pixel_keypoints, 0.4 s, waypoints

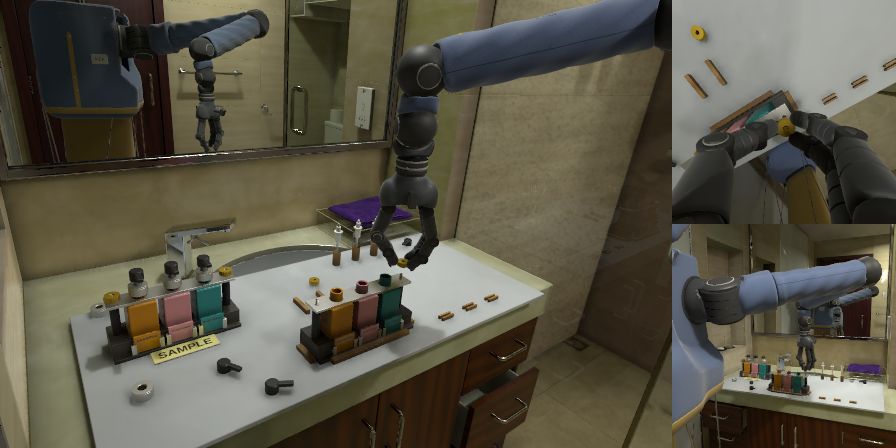R 136 67 888, -3 93 37, 100 3 1, 14, tips 0 -19 176, 15 17 178, -15 17 178. Base. Camera 1348, 6 -93 -37

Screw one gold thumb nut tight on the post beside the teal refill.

R570465500560547500570548500t500507498i500495498m500495498 B500500500
